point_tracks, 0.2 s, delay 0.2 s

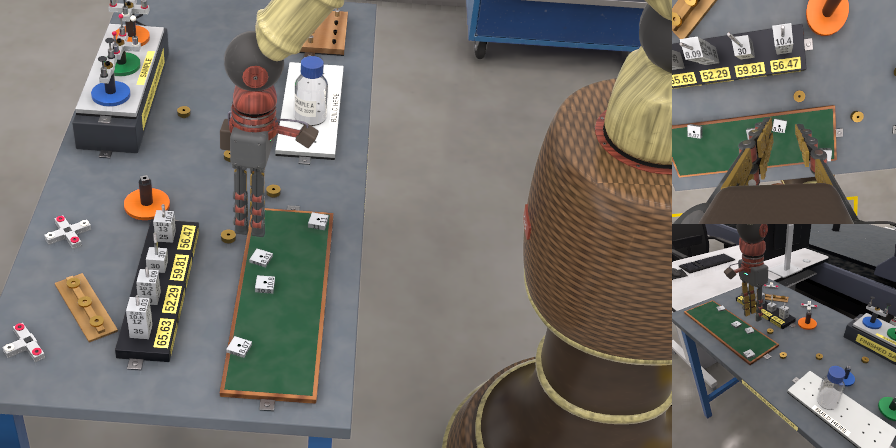R -127 -16 1723, -5 75 66, 14 -65 75, 37. Camera 1231, 4 -75 -66
0: (252.6, 150.7, 1.644)
1: (248.4, 224.5, 1.702)
2: (255.8, 200.8, 1.744)

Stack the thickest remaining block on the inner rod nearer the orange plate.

0: (302.0, 140.9, 1.702)
1: (296.0, 212.5, 1.760)
2: (303.8, 190.0, 1.802)
